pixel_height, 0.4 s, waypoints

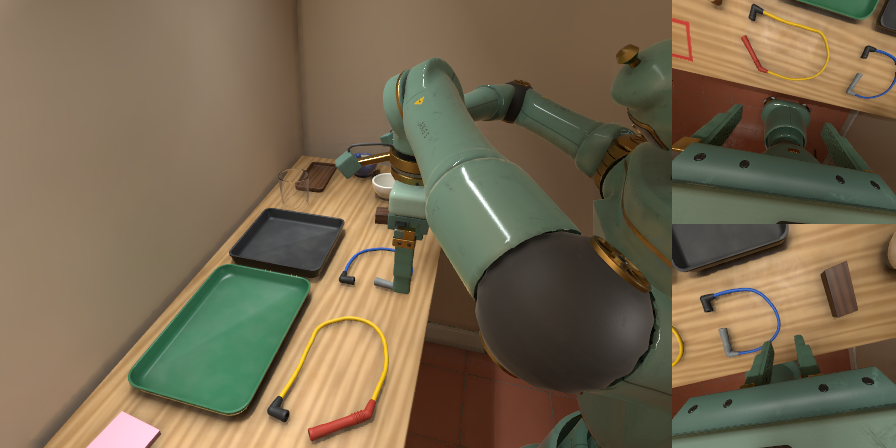R 153 500 836, -16 98 7, 32 -1 95, 30. L 95 361 480, 0 100 0, 29 0 96, 110. Camera 617, -1 54 84, 100 1 0

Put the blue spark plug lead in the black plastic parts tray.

R394239030502500506500 L409254255
